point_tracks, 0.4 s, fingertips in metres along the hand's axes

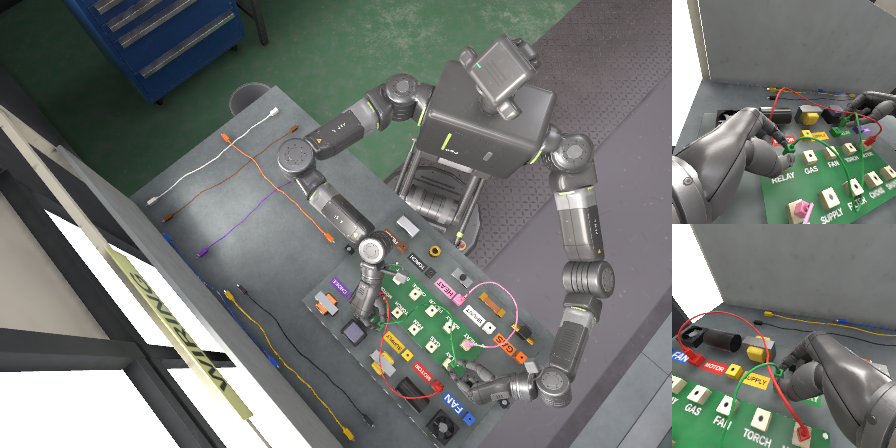R 115 263 1066, 42 69 59, -72 65 -24, 2, tips 15 34 125, 16 58 125, 7 45 63, -10 43 56, -22 41 51. L 305 365 1021, -55 -32 77, 72 -65 24, 2, tips 15 -34 124, 16 -58 126, 6 -45 64, -10 -43 57, -22 -41 51. Base. Camera 1169, -1 -33 -94
0: (360.8, 295.6, 0.995)
1: (381.0, 318.7, 1.068)
2: (375.1, 324.7, 1.063)
3 thumb: (0.015, 0.034, 0.125)
4 index: (0.016, 0.058, 0.125)
5 middle: (0.007, 0.045, 0.063)
6 ring: (-0.010, 0.043, 0.056)
7 little: (-0.022, 0.041, 0.051)
10: (494.6, 396.7, 0.928)
11: (457.3, 362.6, 1.024)
12: (451.6, 369.0, 1.018)
13 thumb: (0.015, -0.034, 0.124)
14 index: (0.016, -0.058, 0.126)
15 middle: (0.006, -0.045, 0.064)
16 ring: (-0.010, -0.043, 0.057)
17 little: (-0.022, -0.041, 0.051)
base: (0.000, 0.000, 0.000)

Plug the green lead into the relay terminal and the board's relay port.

0: (360.7, 296.0, 0.997)
1: (380.5, 319.3, 1.070)
2: (375.3, 324.6, 1.066)
3 thumb: (0.016, 0.041, 0.123)
4 index: (0.017, 0.051, 0.123)
7 little: (-0.021, 0.040, 0.052)
10: (494.4, 396.5, 0.931)
11: (456.9, 362.9, 1.026)
12: (451.8, 368.6, 1.021)
13 thumb: (0.017, -0.042, 0.122)
14 index: (0.017, -0.050, 0.123)
16 ring: (-0.010, -0.042, 0.057)
17 little: (-0.021, -0.041, 0.052)
